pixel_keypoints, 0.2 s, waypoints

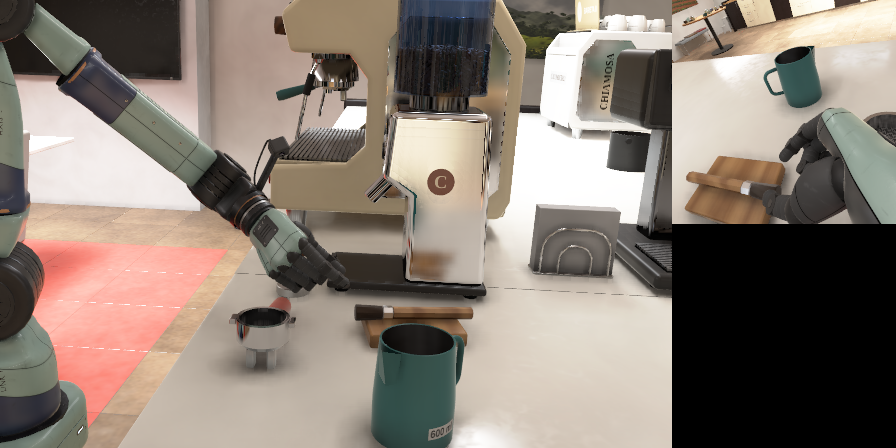R 5 72 946, 79 57 24, 10 26 -96, 20, tips 15 22 124, 15 71 125, 6 43 74, -10 40 66, -21 40 60. Camera 409, 3 -96 -26

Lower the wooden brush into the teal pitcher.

R449528508513590510517606506t500500500i500500500m500500500r500500499l499500498
